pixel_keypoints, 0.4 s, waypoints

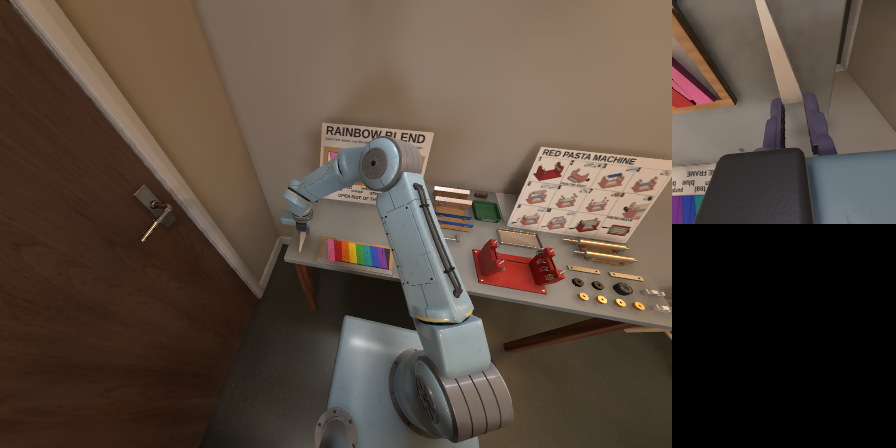R -112 26 837, 0 60 80, -99 -12 9, 20. Camera 724, 0 -60 -80

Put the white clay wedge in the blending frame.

R468486457474520459471514466
